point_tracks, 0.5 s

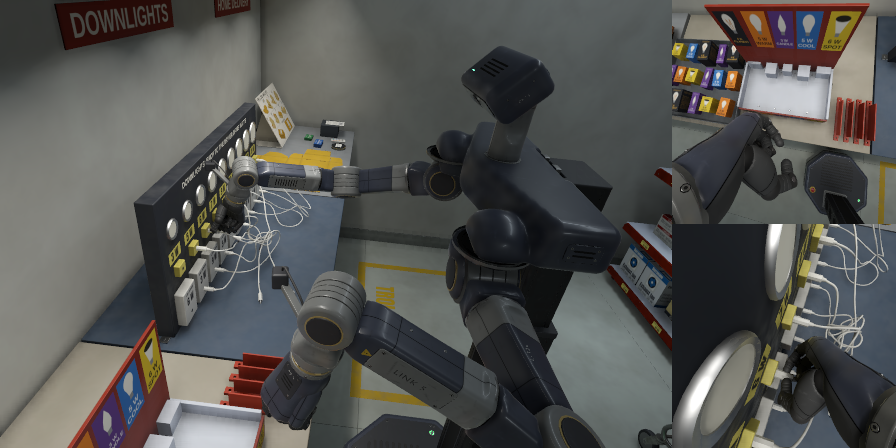R -363 31 1222, -55 83 0, 5 3 100, 0, tips 14 38 104, 18 59 108, 7 45 62, -10 43 56, -22 42 51. L -48 258 640, 25 48 84, 77 -62 13, 11, tips 18 -29 106, 18 -66 107, 6 -44 74, -10 -40 66, -21 -39 60. Base. Camera 850, 8 -86 -50
0: (233.9, 199.3, 1.222)
1: (210.1, 233.4, 1.212)
2: (212.5, 233.5, 1.232)
3: (0.014, 0.038, 0.104)
4: (0.018, 0.059, 0.108)
5: (0.007, 0.045, 0.062)
6: (-0.010, 0.043, 0.056)
7: (-0.022, 0.042, 0.051)
10: (274.3, 377.8, 0.539)
11: (311.3, 384.2, 0.642)
12: (295.5, 397.7, 0.638)
13: (0.018, -0.029, 0.106)
14: (0.018, -0.066, 0.107)
15: (0.006, -0.044, 0.074)
16: (-0.010, -0.040, 0.066)
17: (-0.021, -0.039, 0.060)
base: (0.000, 0.000, 0.000)

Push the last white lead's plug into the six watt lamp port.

0: (233.3, 199.2, 1.222)
1: (209.2, 233.3, 1.208)
2: (212.2, 233.3, 1.235)
3: (0.013, 0.033, 0.105)
4: (0.017, 0.064, 0.108)
6: (-0.010, 0.043, 0.055)
7: (-0.021, 0.041, 0.051)
10: (272.8, 378.6, 0.539)
11: (310.1, 384.7, 0.642)
12: (294.3, 398.4, 0.638)
14: (0.017, -0.066, 0.108)
15: (0.007, -0.044, 0.074)
16: (-0.010, -0.041, 0.066)
